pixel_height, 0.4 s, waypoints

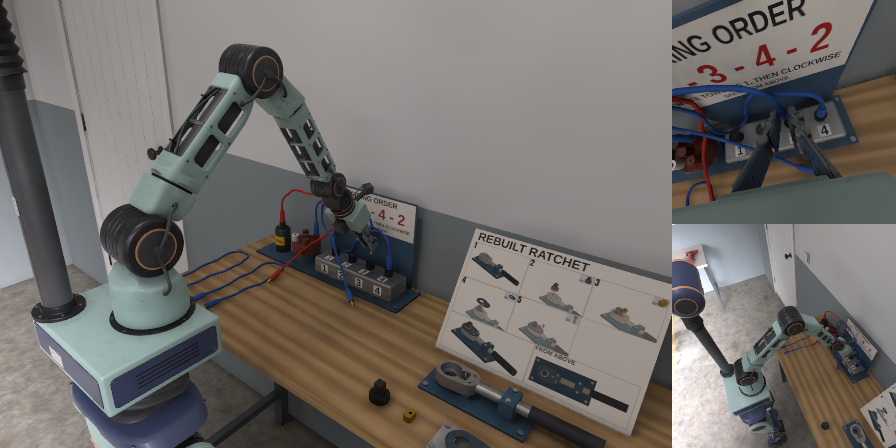R 98 590 1243, 40 77 50, 76 2 -65, 14. Base. Camera 737, 0 40 92, 100 -1 0

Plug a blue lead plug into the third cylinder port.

R367245134500500499486 B500500500
